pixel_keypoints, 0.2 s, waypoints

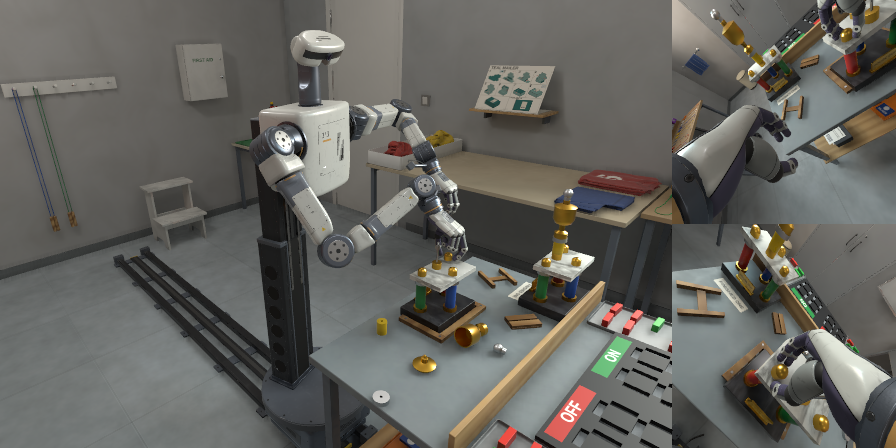R 343 91 1321, -4 93 35, 85 21 -47, 33, tips 15 23 124, 24 70 125, 6 70 125, -10 41 65, -22 40 58. L 389 -50 1576, 3 92 38, -68 -26 69, 35, tips 15 -22 124, 24 -72 125, 6 -72 126, -10 -40 66, -21 -39 60. Base. Camera 775, -3 -92 -38

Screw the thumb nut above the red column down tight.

R621486507601539491621545507t500500500i500500500m500501500r500500501l500500501 L607432500597475502612482497t500501500i500500500m500500500r500500500l500500499 B500500500
